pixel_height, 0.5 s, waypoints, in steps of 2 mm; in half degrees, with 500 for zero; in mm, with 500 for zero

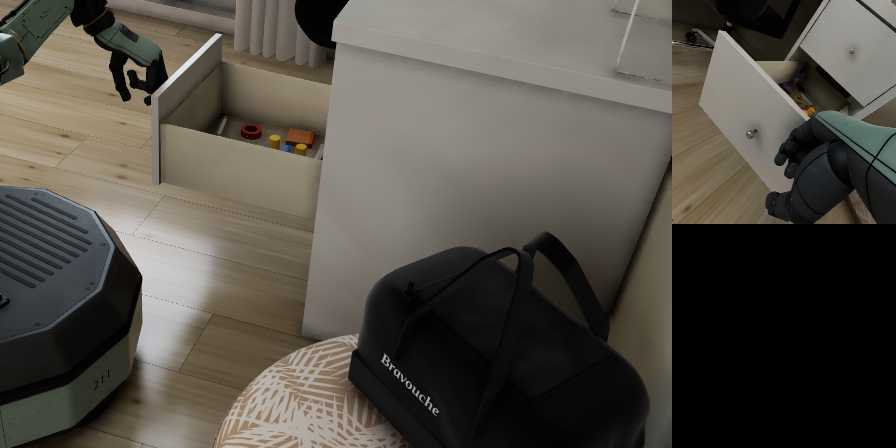R -317 839 1591, 1 100 0, 100 -1 2, 32, tips 19 28 148, 31 84 150, 8 75 148, -13 48 80. Camera 1271, 6 58 82, 99 -11 0

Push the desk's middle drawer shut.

R185104216500500501508t500500500m499516502r500500500
